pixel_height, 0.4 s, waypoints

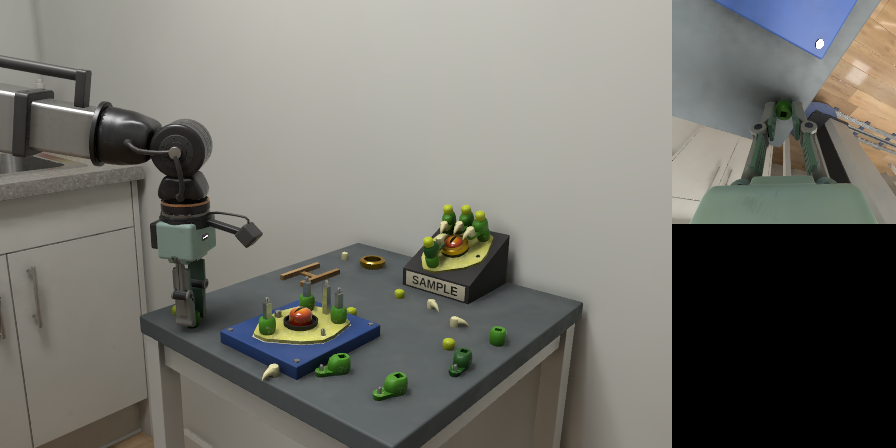R -198 343 786, 0 100 0, -25 0 -97, 20. Base. Camera 366, 0 27 96, 100 -1 0

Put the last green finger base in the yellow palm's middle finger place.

R287259100500518500490 B500500500
